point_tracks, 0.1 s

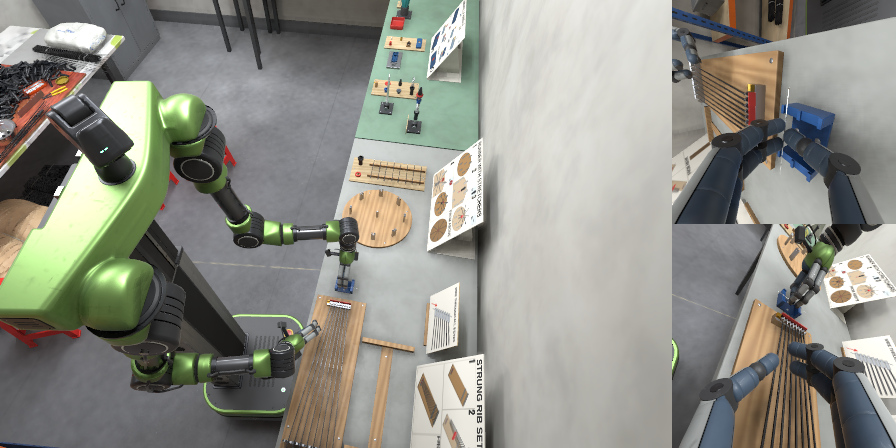R -81 356 1315, 55 -30 78, 68 -38 -63, 10, tips 0 -14 145, 12 13 146, -12 13 147. L 28 230 1457, -13 97 19, 17 -17 97, 0, tips 0 8 145, 12 -7 146, -12 -7 146. Base. Camera 2178, -3 -55 -83
0: (289.3, 345.0, 1.222)
1: (308.8, 326.7, 1.325)
2: (314.3, 324.9, 1.306)
3: (0.000, -0.014, 0.145)
4: (0.012, 0.013, 0.146)
5: (-0.012, 0.013, 0.147)
10: (346.4, 252.9, 1.434)
11: (342.7, 282.1, 1.467)
12: (341.9, 283.7, 1.447)
13: (0.000, 0.008, 0.145)
14: (0.012, -0.007, 0.146)
15: (-0.012, -0.007, 0.146)
base: (0.000, 0.000, 0.000)

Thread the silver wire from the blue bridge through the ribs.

0: (289.2, 345.0, 1.222)
1: (308.7, 326.7, 1.325)
2: (314.3, 324.8, 1.306)
3: (0.000, -0.014, 0.146)
5: (-0.012, 0.013, 0.146)
10: (341.9, 252.1, 1.411)
11: (338.1, 281.8, 1.444)
12: (337.3, 283.5, 1.424)
13: (0.000, 0.007, 0.145)
14: (0.012, -0.006, 0.146)
15: (-0.012, -0.006, 0.146)
